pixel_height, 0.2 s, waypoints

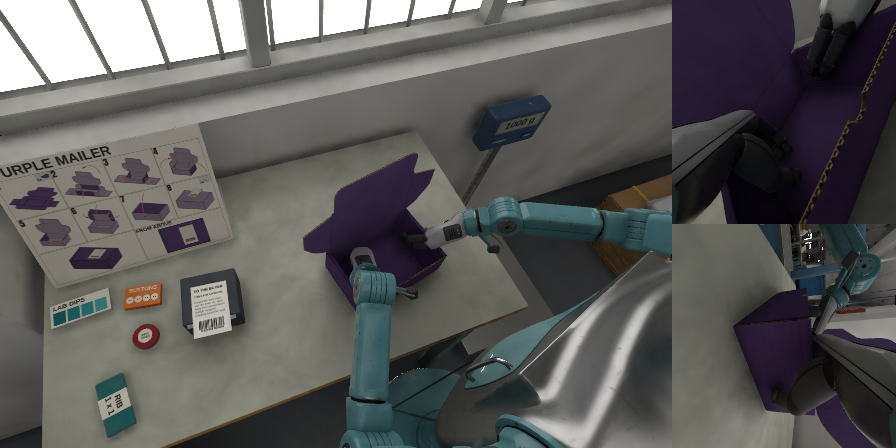R 240 847 488, -47 75 47, -82 -18 -54, 18, tips 14 34 122, 21 67 125, 4 66 125. L 101 863 381, 0 100 3, 15 3 -99, 24, tips 15 -27 124, 21 -66 126, 4 -66 125. Base. Camera 881, 4 85 52, 100 -5 0

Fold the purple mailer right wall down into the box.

R413234034491500514482t505518495i498480494m500491497 L360277005500500500496t505496500i500500499m500500500 B500500500
